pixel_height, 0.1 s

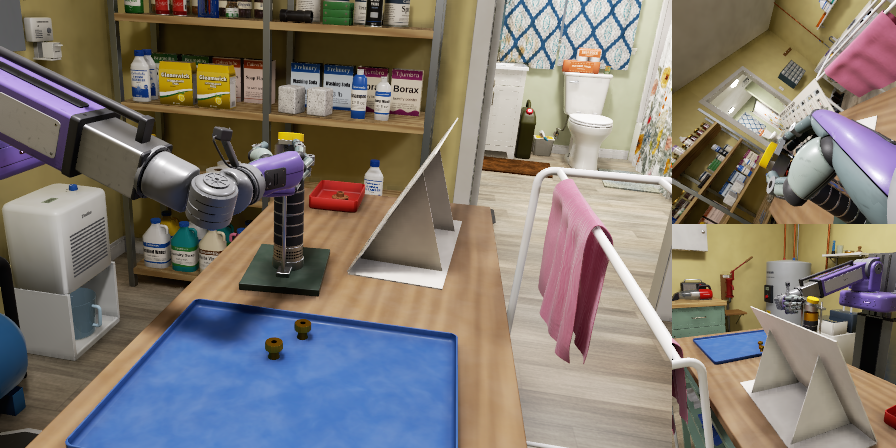R -88 237 1034, -15 -10 98, 99 0 15, 43, tips 17 20 120, 22 77 124, 4 80 123, -13 80 119, -28 88 105. Base. Camera 503, 2 34 94, 100 -5 0

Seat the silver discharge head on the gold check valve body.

R278146266500500500485t500500500i498484497m500500500r500500500l500500500 B500500500
